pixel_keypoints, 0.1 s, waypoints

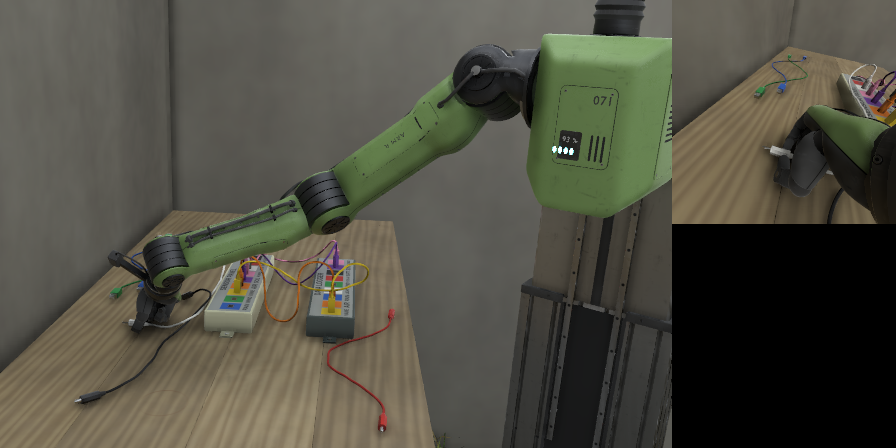R -368 197 1268, -43 86 27, 9 -25 96, 1, tips 18 34 106, 19 57 107, 7 43 69, -10 40 61. Base. Camera 543, 4 -96 -27

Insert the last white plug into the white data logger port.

R327575498303658502306652497t501506497i501494497m500500498r500500498 B500500500
